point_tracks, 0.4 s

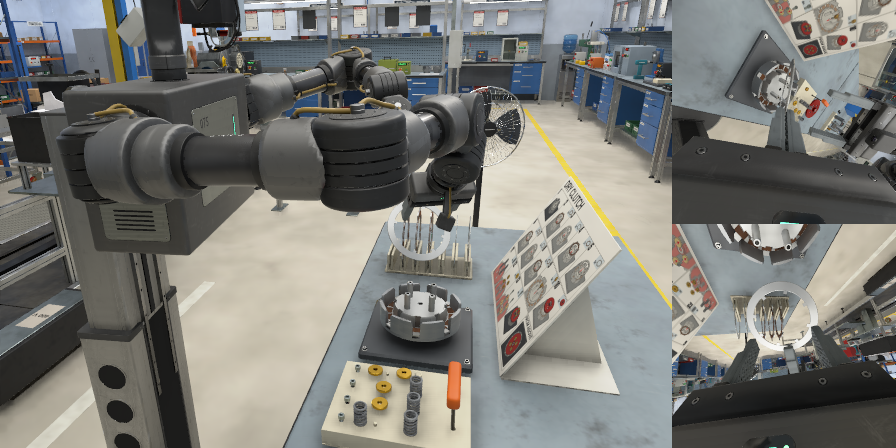R 176 -23 953, -8 41 91, -99 8 -12, 74. L 165 -52 1053, 14 93 -35, 17 -37 -91, 1. Base. Camera 575, -2 -93 -36
0: (443.1, 180.7, 0.844)
1: (448.9, 209.2, 0.959)
2: (402.3, 212.8, 0.947)
10: (401.5, 149.7, 1.094)
11: (413.5, 196.5, 1.043)
12: (410.5, 200.6, 1.062)
base: (0.000, 0.000, 0.000)

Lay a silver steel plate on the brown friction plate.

0: (443.2, 180.9, 0.843)
1: (448.9, 209.4, 0.958)
2: (402.4, 213.0, 0.946)
10: (401.8, 151.9, 1.101)
11: (412.3, 197.2, 1.044)
12: (410.2, 201.5, 1.062)
